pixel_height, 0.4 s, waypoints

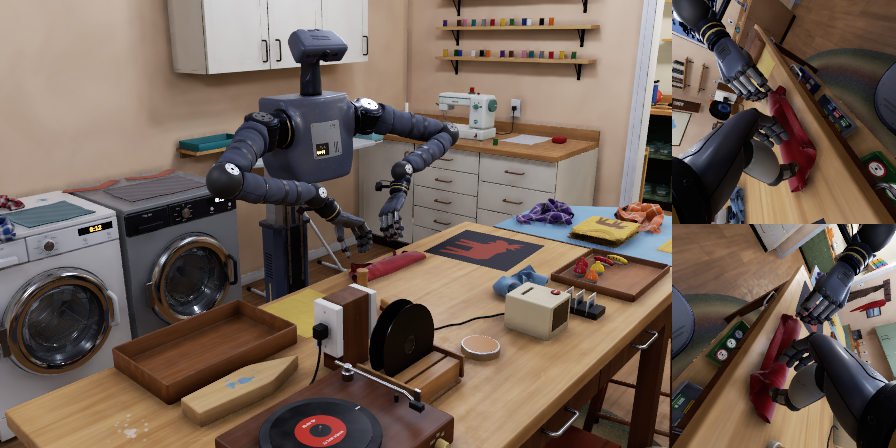R 46 662 1821, 27 93 -25, 70 -1 71, 41, tips 15 19 124, 21 75 125, 4 75 125, -12 75 122, -28 78 110. L 183 662 1964, 26 93 -26, 68 1 73, 37, tips 15 -21 124, 21 -73 125, 4 -73 126, -12 -74 122, -28 -76 109. Base. Camera 734, -1 30 95, 100 2 0

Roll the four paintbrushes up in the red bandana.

R364246082525547501519t500490500i500509500m500509500r500510500l500509500 L415228095500471522507t500504500i500497500m500497500r500497500l500497500 B500500500
